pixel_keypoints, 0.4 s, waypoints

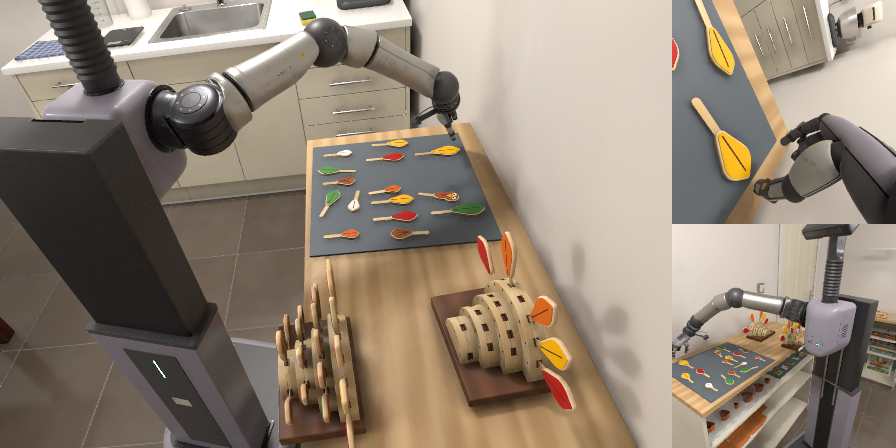R 299 -247 1185, 43 66 61, -4 -66 75, 33, tips 12 8 104, 12 71 106, 5 37 62, -9 34 56. Base. Camera 712, -11 -74 -67

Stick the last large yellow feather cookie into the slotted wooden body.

R598302498614368496610350501t500500500i500500500m500500500r500500500 B498500500
